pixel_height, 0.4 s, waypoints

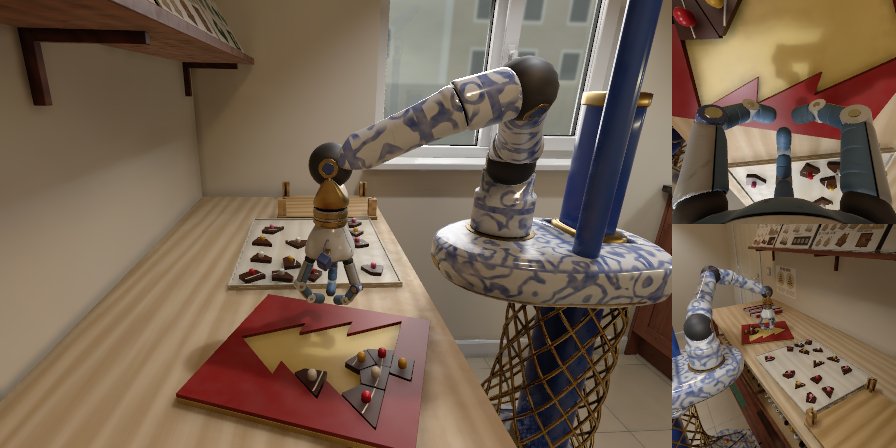R -5 371 656, 0 100 -2, -82 1 58, 20, tips 0 -18 133, 15 9 133, -16 9 132. Base. Camera 435, 1 32 95, 100 -2 0

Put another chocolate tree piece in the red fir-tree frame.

R301269064501513500501t500500500i500500500m500500500 B500500500
